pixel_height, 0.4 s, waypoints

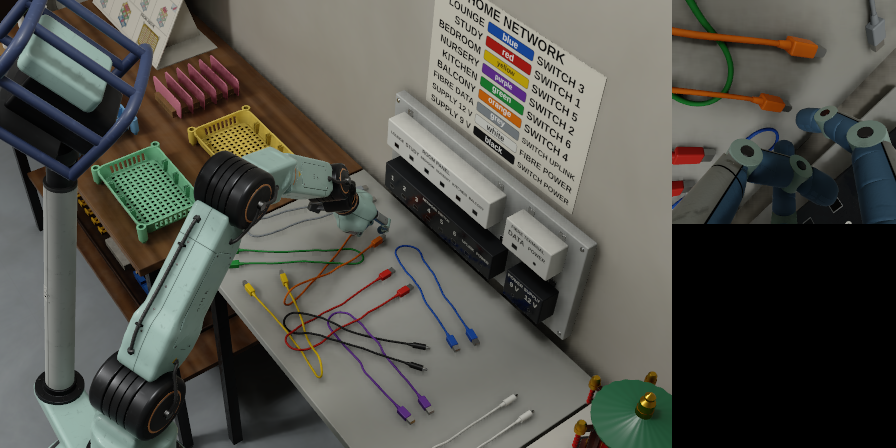R 86 1408 1428, 38 85 36, 61 -53 59, 29, tips 0 29 103, 17 10 147, -17 10 147. Base. Camera 1465, 0 70 72, 100 -1 0

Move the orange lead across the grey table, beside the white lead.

R369245007516509483499t500500499i500500500m500500500 B500500500
